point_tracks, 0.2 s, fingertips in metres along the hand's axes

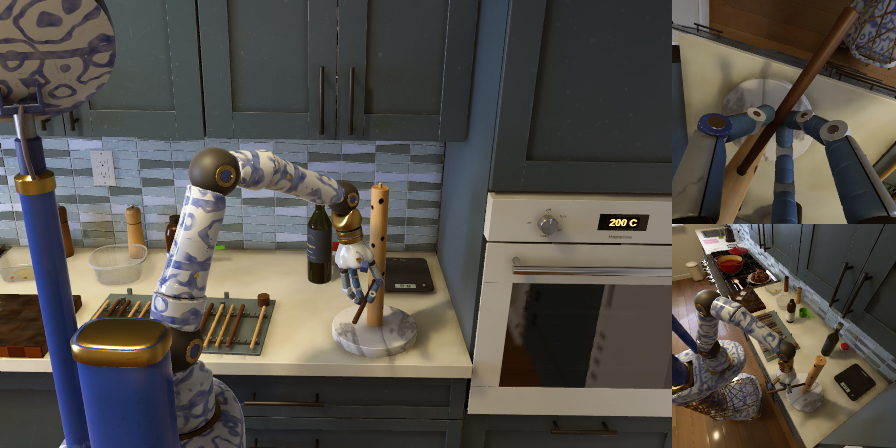R 61 174 1508, 18 93 33, -95 8 31, 7, tips 0 -19 147, 5 5 146, -7 5 146. Base. Camera 906, 1 -92 -38
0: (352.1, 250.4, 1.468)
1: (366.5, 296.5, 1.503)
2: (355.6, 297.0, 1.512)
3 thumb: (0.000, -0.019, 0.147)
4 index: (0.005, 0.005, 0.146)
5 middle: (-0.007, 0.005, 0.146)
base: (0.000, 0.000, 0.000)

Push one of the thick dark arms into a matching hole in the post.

0: (353.7, 246.5, 1.482)
1: (366.6, 292.4, 1.518)
2: (358.5, 292.8, 1.524)
3 thumb: (0.000, -0.008, 0.142)
4 index: (-0.006, -0.003, 0.138)
5 middle: (0.003, -0.002, 0.139)
